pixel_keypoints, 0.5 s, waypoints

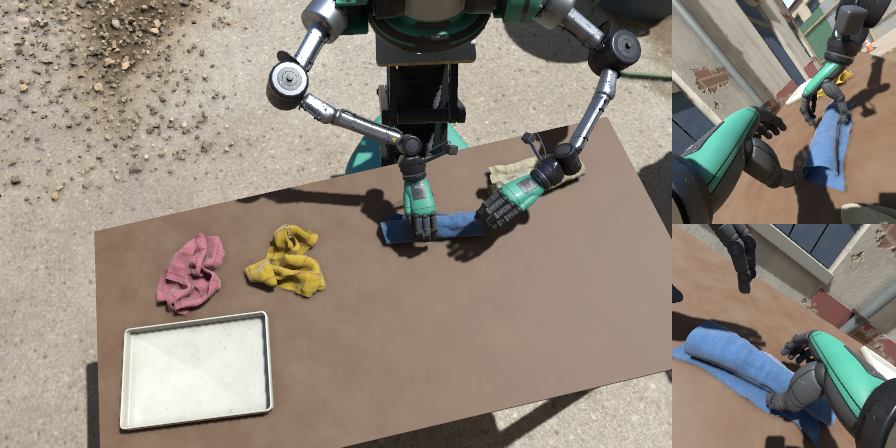R 243 1 1434, 21 61 76, 7 77 -63, 67, tips 15 6 124, 21 87 125, 4 88 125, -13 88 122, -27 90 109. L 385 -26 1372, -43 62 66, 73 -19 66, 68, tips 15 -5 124, 21 -88 125, 4 -89 125, -13 -89 122, -28 -90 108. Base. Camera 2154, -7 -42 -91

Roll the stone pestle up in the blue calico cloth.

R574452490580474489587509494t500500500i500500500m500500500r500500500l500500500 L645442504630469512620500520t500500500i500500500m500500500r500500500l500500500 B500500500
